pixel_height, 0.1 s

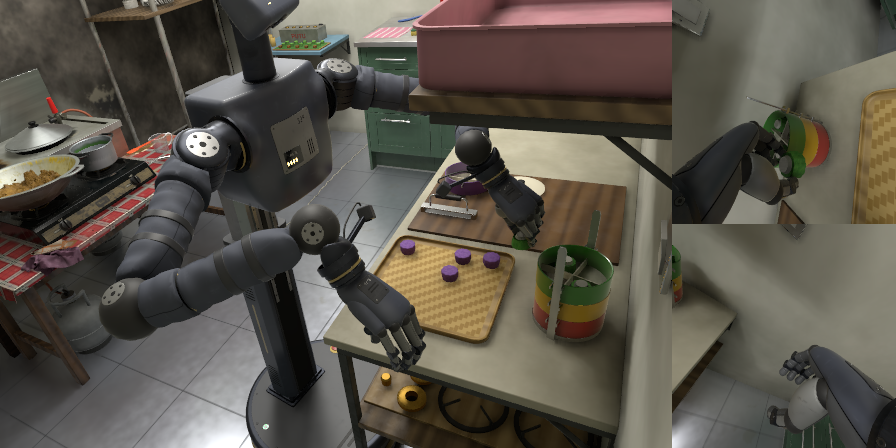R 8 587 541, 0 100 0, 80 0 -60, 47, tips 15 16 124, 21 78 125, 4 79 125, -12 79 122, -28 81 109. L 314 656 869, 34 93 15, -37 -1 93, 17, tips 15 -24 124, 15 -69 125, 7 -43 69, -10 -41 61, -22 -40 55. Base. Camera 833, -8 55 83, 99 14 0

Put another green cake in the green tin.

R392343245500500500501t500500500i500500500m500500500r500500500l500500500 L544231203499519500485t500496499i501505499m500499499r500499499l500500500 B500500500
